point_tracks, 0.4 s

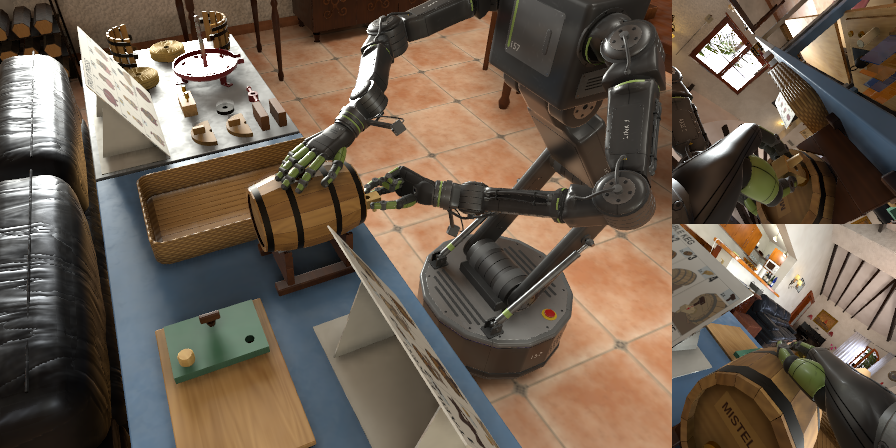R -39 -74 1095, -30 89 35, -59 11 -80, 28, tips 60 94 84, 32 130 109, 6 143 112, -21 135 107, -44 103 100. L 80 -53 1172, -92 28 -26, 38 61 -69, 20, tips 15 -29 124, 23 -63 125, 5 -63 125, -10 -43 56, -22 -42 51. Base. Camera 1628, -2 -74 -67
0: (333.7, 133.4, 1.054)
1: (323.5, 187.1, 1.115)
2: (309.3, 188.4, 1.076)
3: (0.060, 0.094, 0.084)
4: (0.032, 0.130, 0.109)
5: (0.006, 0.143, 0.112)
6: (-0.021, 0.135, 0.107)
7: (-0.044, 0.103, 0.100)
10: (418.2, 185.1, 1.204)
11: (374.8, 204.3, 1.158)
12: (367.2, 194.1, 1.186)
13: (0.015, -0.029, 0.124)
14: (0.023, -0.063, 0.125)
15: (0.005, -0.063, 0.125)
16: (-0.010, -0.043, 0.056)
17: (-0.022, -0.042, 0.051)
base: (0.000, 0.000, 0.000)

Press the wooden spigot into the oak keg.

0: (332.3, 141.8, 1.067)
1: (323.3, 194.0, 1.128)
2: (313.3, 196.0, 1.102)
3: (0.060, 0.093, 0.084)
4: (0.031, 0.121, 0.115)
5: (0.005, 0.130, 0.121)
6: (-0.020, 0.122, 0.116)
7: (-0.043, 0.100, 0.102)
10: (414.3, 185.9, 1.199)
11: (369.3, 203.3, 1.159)
12: (364.5, 196.8, 1.176)
13: (0.019, -0.064, 0.109)
14: (0.021, -0.045, 0.118)
15: (0.005, -0.046, 0.117)
17: (-0.021, -0.041, 0.051)
